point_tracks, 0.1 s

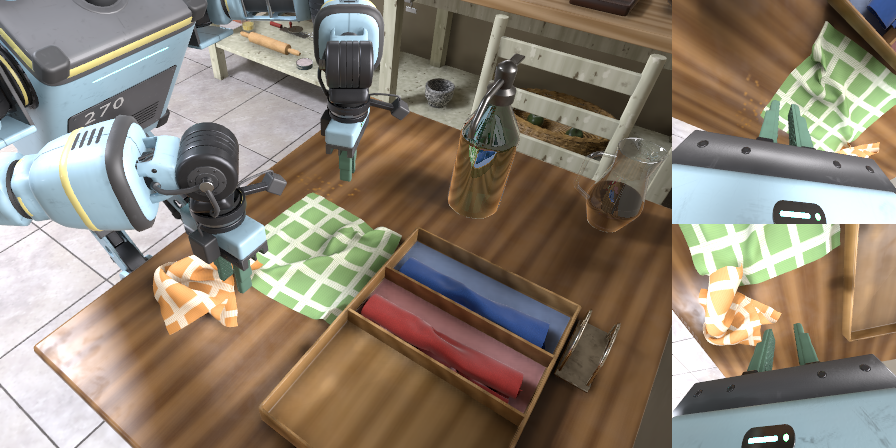R -147 77 722, 0 71 70, 79 42 -43, 28. L 21 -98 910, 1 70 71, -29 68 -67, 14. Base. Camera 1446, 0 -71 -71
0: (220.1, 216.2, 0.638)
1: (222.2, 268.4, 0.732)
2: (245.5, 283.9, 0.711)
10: (347.5, 112.9, 0.825)
11: (344.1, 175.1, 0.899)
12: (349.2, 163.7, 0.922)
base: (0.000, 0.000, 0.000)

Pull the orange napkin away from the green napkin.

0: (215.6, 217.1, 0.639)
1: (218.4, 268.9, 0.734)
2: (241.1, 284.8, 0.712)
10: (343.7, 115.6, 0.823)
11: (340.7, 177.7, 0.897)
12: (345.7, 166.2, 0.920)
